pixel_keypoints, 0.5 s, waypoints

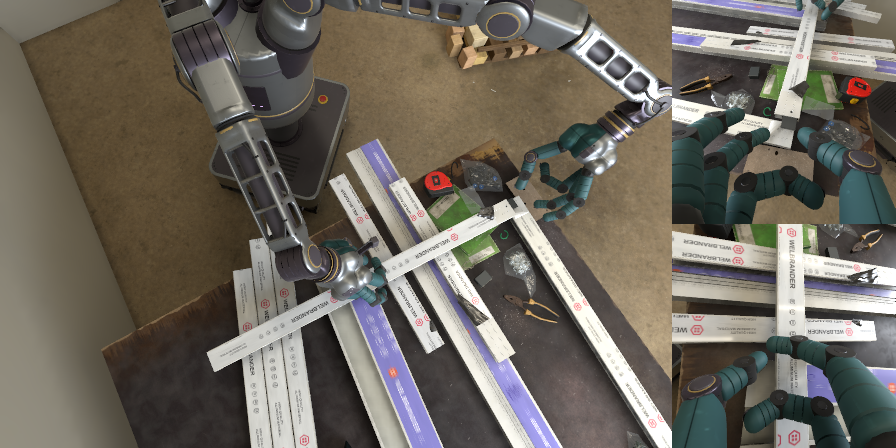R 94 139 1090, 49 18 85, 45 79 -43, 80, tips 0 -44 232, 37 -13 213, 0 65 235, -37 -35 156. L 582 -95 1129, -56 62 55, -63 -75 20, 47, tips 0 39 232, 37 -78 235, 0 -37 235, -37 35 156. Camera 1175, 0 -26 -97

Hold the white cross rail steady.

R512569519523551518541598515t500499501i500501500m500500500r500500500 L730408500686438500703463500t500500500i500499500m500500500r500500500
